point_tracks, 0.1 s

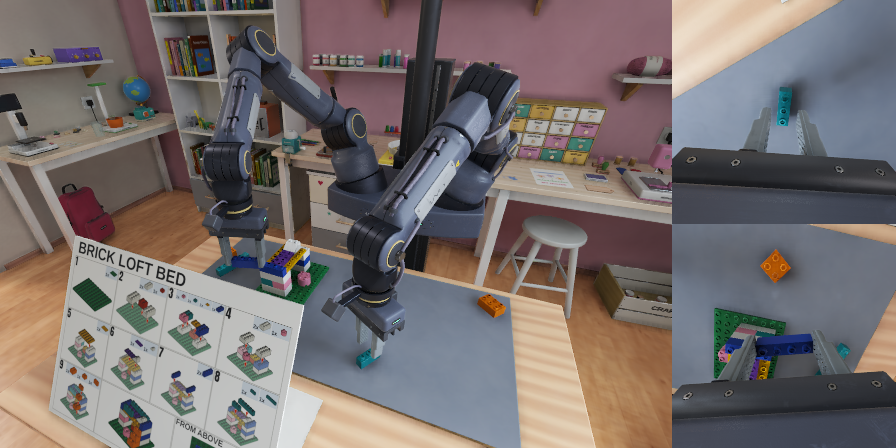R -198 79 718, 0 86 51, -99 -5 9, 62. L 62 220 608, 1 86 51, -59 -41 70, 29. Base. Camera 557, 0 -86 -51
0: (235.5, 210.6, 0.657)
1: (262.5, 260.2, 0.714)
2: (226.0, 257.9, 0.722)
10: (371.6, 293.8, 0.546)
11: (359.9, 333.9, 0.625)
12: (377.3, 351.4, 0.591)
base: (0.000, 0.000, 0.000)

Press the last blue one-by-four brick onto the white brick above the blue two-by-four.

0: (249.2, 197.2, 0.674)
1: (272.4, 247.1, 0.730)
2: (241.8, 243.9, 0.742)
10: (371.7, 293.8, 0.546)
11: (359.9, 333.9, 0.625)
12: (377.3, 351.4, 0.591)
